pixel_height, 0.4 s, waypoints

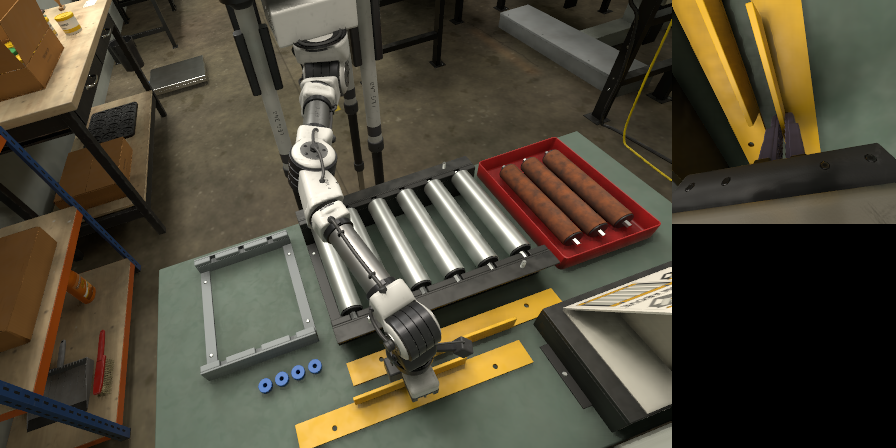R 35 739 222, 0 100 0, 30 0 -95, 6. Base. Camera 768, -11 76 64, 99 15 0

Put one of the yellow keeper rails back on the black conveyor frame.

R410369081500500500495
